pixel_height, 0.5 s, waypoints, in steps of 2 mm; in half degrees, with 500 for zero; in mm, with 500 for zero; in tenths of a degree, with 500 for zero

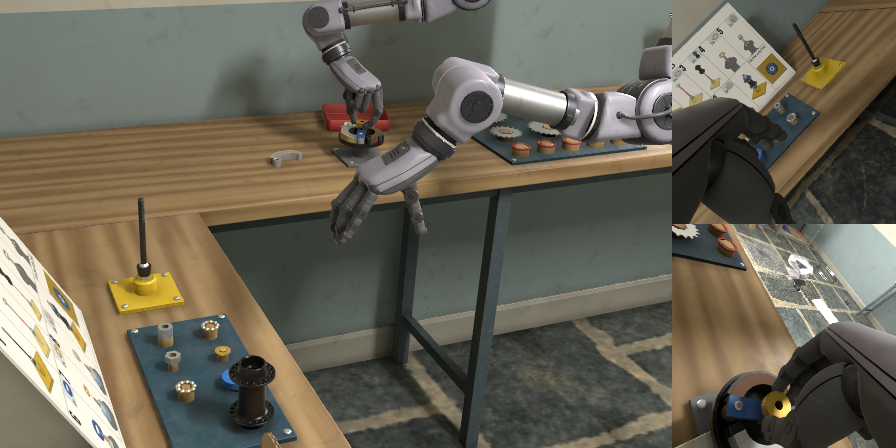R 85 656 1917, -1 100 -1, 87 0 -50, 20, tips 17 30 124, 22 67 125, 5 64 126, -12 43 56, -28 40 51. L 88 565 1188, 0 100 0, 99 0 13, 96, tips 15 12 123, 26 -105 124, 5 -106 125, -16 -106 122, -40 -102 103. Base. Camera 1524, 2 43 90, 100 -5 0

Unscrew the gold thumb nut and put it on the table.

R361118434502493499486t498514496i499490497m500491496r500500500l500500500 L378227480500500500500 B500500500
